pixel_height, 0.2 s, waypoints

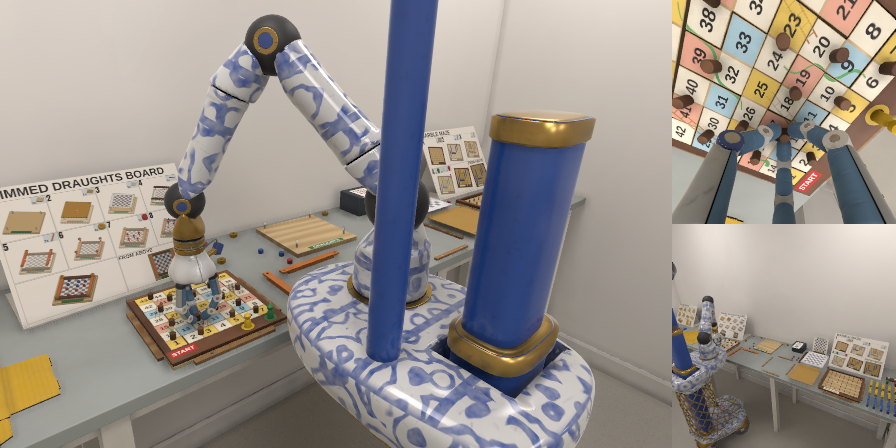R -276 511 768, 0 100 1, 65 0 -76, 11, tips 0 -12 146, 12 7 146, -12 7 146. Base. Camera 542, 1 36 93, 100 -3 0

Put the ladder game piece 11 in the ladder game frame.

R196313031500500500503t500498499i501501499m499501499 B500500500
